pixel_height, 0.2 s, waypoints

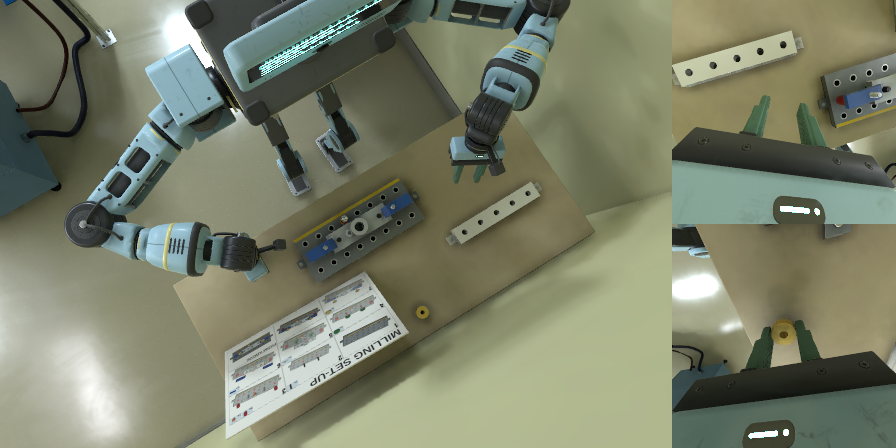R -227 1174 65, -1 100 -1, 52 0 -85, 31. L 300 1066 258, 1 92 -40, -100 0 -3, 39. Base. Camera 1199, -2 99 13, 100 2 0

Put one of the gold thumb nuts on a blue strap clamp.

R257257055500500500469 L466176133 B500500500
